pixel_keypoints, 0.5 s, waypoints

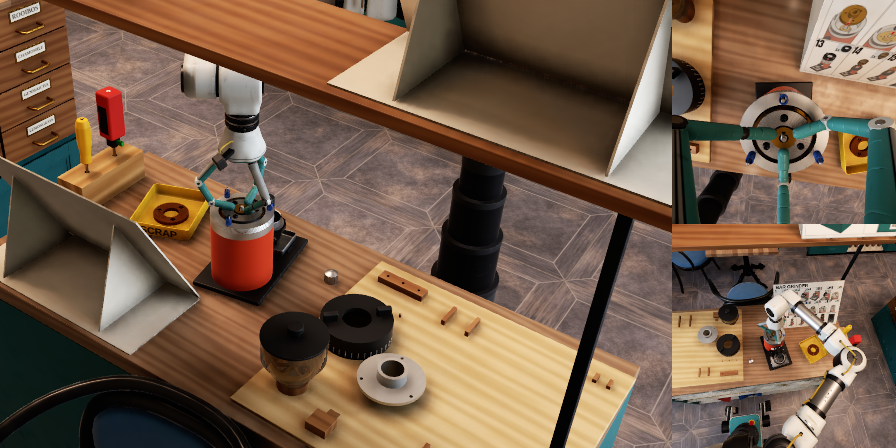R -177 -10 1733, -6 81 58, -59 -50 63, 25, tips 0 -17 166, 16 10 167, -17 9 167. Base. Camera 1991, 6 -81 -58

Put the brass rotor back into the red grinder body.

R406416503410503506402491500t500515492i480488487m521488486 B500500500
